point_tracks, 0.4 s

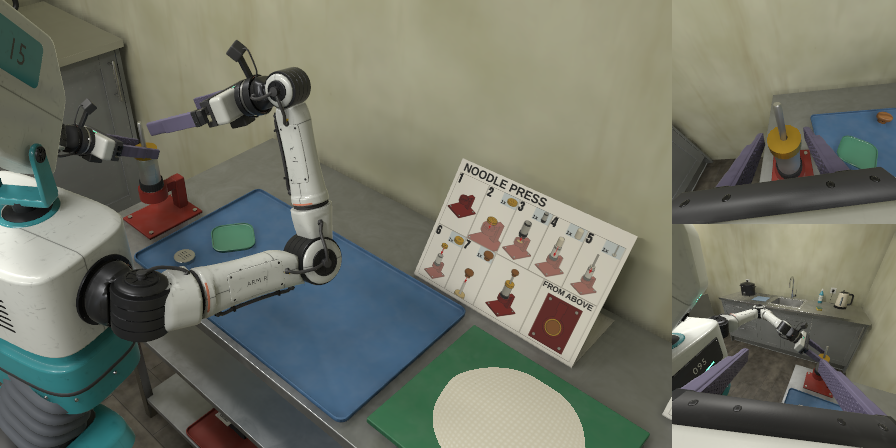R -296 -205 1266, -83 9 54, 45 -46 76, 128. L -481 -188 1679, 54 1 84, 78 37 -50, 71. Base. Camera 1880, 0 -80 -60
0: (225.4, 102.1, 1.201)
1: (152.2, 128.0, 1.210)
2: (201.6, 101.3, 1.323)
10: (102.6, 142.3, 1.578)
11: (154.2, 153.5, 1.656)
12: (131.0, 141.8, 1.702)
base: (0.000, 0.000, 0.000)

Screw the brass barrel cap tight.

10: (105.2, 136.7, 1.579)
11: (154.7, 154.1, 1.659)
12: (131.5, 142.5, 1.705)
